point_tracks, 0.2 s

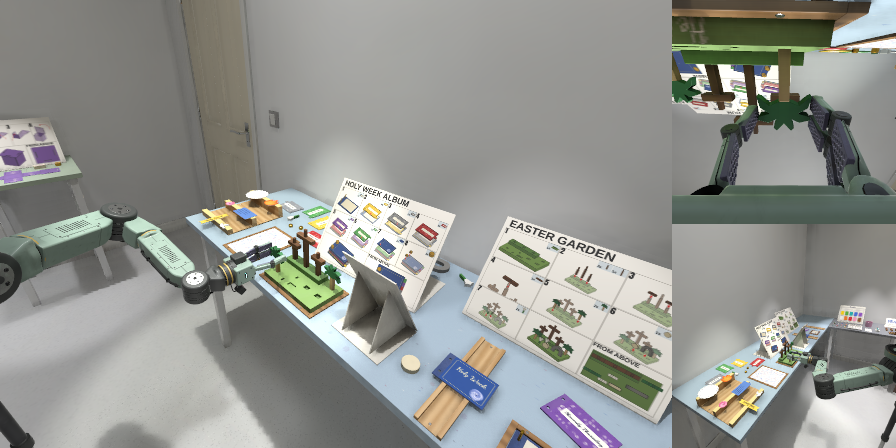R -195 95 997, 73 -30 61, -68 -34 65, 64. Base. Camera 1439, 2 -89 -46
0: (238.1, 268.0, 0.924)
1: (280.7, 258.7, 0.970)
2: (265.7, 247.9, 1.025)
base: (0.000, 0.000, 0.000)

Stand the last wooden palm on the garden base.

0: (238.3, 269.4, 0.926)
1: (279.9, 259.4, 0.976)
2: (266.7, 249.8, 1.024)
